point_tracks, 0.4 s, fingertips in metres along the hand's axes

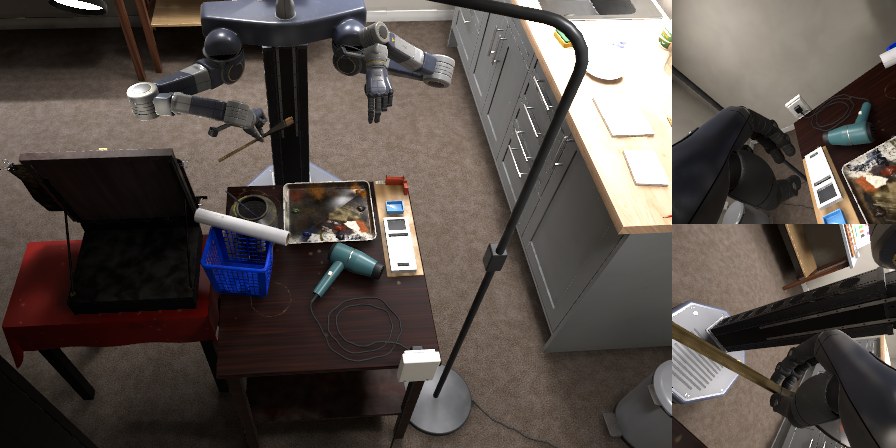R -254 -291 1890, 38 52 76, -25 -74 63, 7, tips 14 36 124, 24 57 125, 7 60 125, -10 43 57, -21 40 53. L 109 -321 1692, 1 84 54, -8 -54 84, 21, tips 15 -29 124, 23 -65 125, 6 -64 125, -10 -40 66, -22 -39 60. Base. Camera 1505, 2 -61 -79
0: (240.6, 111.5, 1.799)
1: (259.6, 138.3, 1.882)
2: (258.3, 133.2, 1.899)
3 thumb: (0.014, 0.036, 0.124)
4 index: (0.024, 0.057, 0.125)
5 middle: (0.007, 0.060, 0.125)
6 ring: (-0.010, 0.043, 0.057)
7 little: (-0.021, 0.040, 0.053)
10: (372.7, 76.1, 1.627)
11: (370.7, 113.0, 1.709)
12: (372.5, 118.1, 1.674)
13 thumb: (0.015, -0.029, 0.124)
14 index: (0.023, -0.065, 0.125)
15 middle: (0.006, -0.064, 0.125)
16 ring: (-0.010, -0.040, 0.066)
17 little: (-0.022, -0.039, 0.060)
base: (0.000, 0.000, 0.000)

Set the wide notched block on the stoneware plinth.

0: (240.3, 111.2, 1.799)
1: (259.2, 137.3, 1.884)
2: (258.2, 133.5, 1.897)
3 thumb: (0.015, 0.049, 0.119)
4 index: (0.023, 0.052, 0.123)
5 middle: (0.006, 0.054, 0.123)
6 ring: (-0.011, 0.042, 0.056)
7 little: (-0.020, 0.040, 0.054)
10: (372.3, 75.5, 1.627)
11: (370.3, 112.5, 1.709)
12: (372.2, 117.6, 1.675)
13 thumb: (0.015, -0.029, 0.125)
15 middle: (0.006, -0.065, 0.125)
17 little: (-0.021, -0.039, 0.059)
base: (0.011, 0.054, 0.098)
